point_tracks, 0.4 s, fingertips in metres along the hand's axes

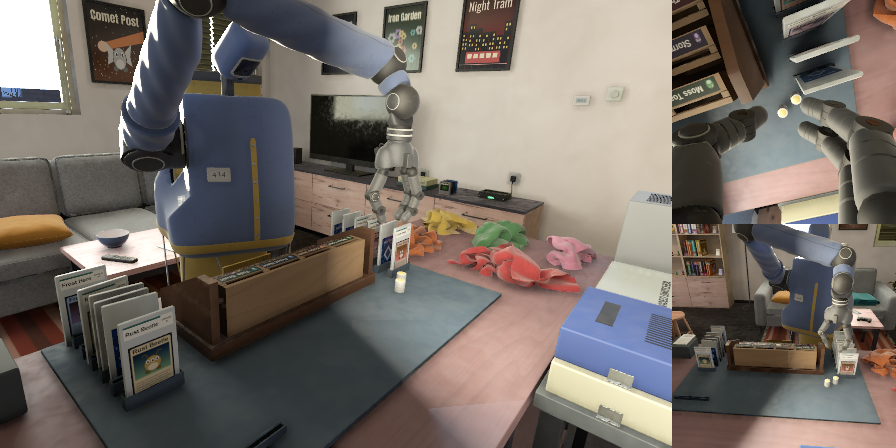R 138 -25 981, -5 96 29, 90 -9 44, 36, tips 0 -30 177, 15 28 178, -15 28 178. Base. Camera 436, 4 -96 -28
0: (395.6, 164.2, 0.946)
1: (381.7, 213.9, 0.969)
2: (400.5, 212.1, 0.993)
3 thumb: (0.000, -0.030, 0.177)
4 index: (0.015, 0.028, 0.178)
5 middle: (-0.015, 0.028, 0.178)
base: (0.000, 0.000, 0.000)

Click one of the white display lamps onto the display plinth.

0: (406.3, 201.4, 0.965)
1: (391.7, 249.0, 0.989)
2: (411.6, 247.5, 1.007)
base: (0.000, 0.000, -0.001)
